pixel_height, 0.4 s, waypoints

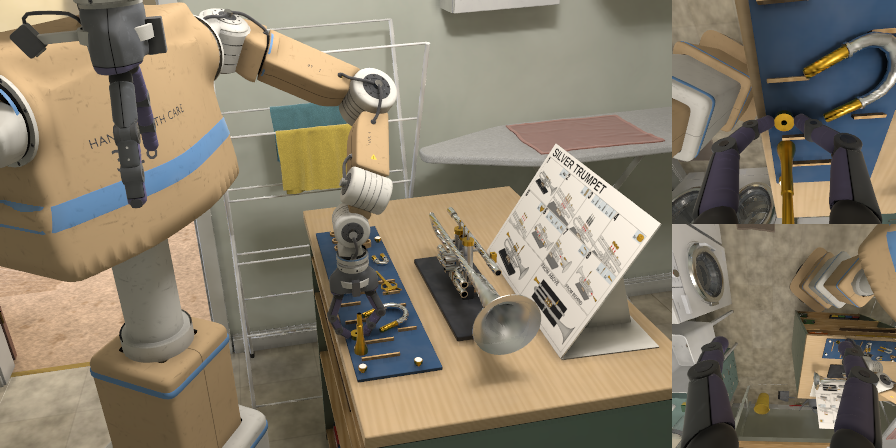R -200 215 595, 0 100 0, -17 0 99, 126, tips 0 -74 146, 0 74 147. L -4 761 1060, 0 100 0, 99 0 12, 22, tips 0 20 146, 0 -19 146. Base. Camera 784, -3 44 90, 100 6 0

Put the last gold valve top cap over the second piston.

R143161568 L355327029500500500480t500482493i500524490 B500500500
